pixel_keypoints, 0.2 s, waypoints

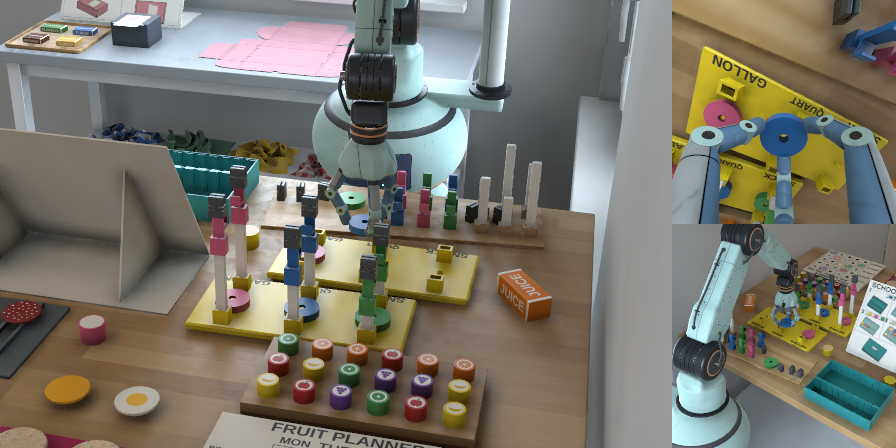R 49 -6 1715, -2 88 47, 96 16 -25, 47, tips 0 -32 146, 28 16 146, -27 16 146. Base. Camera 862, 1 -89 -46

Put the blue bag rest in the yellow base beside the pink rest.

R538414483520511481552517485t500508498i488493496m512494496 B500500500
